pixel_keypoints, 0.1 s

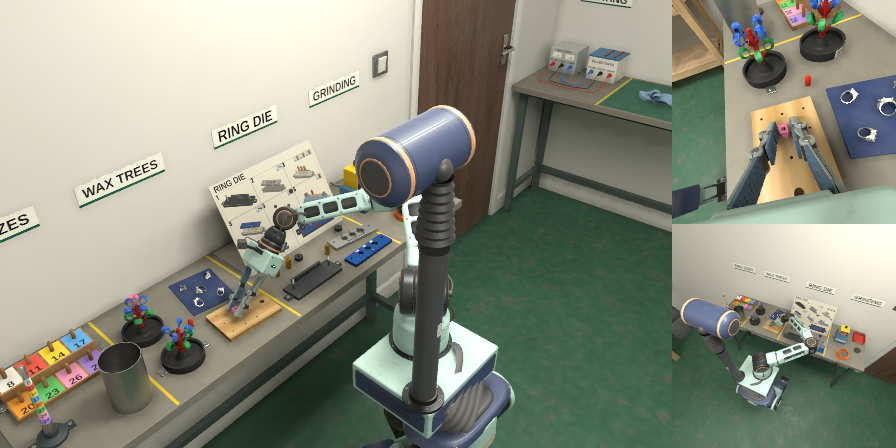R -274 229 1641, -48 88 2, -68 -39 62, 23. Base. Camera 1135, -3 -83 -55

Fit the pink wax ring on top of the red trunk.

R421566500404627502397618498 B500500500
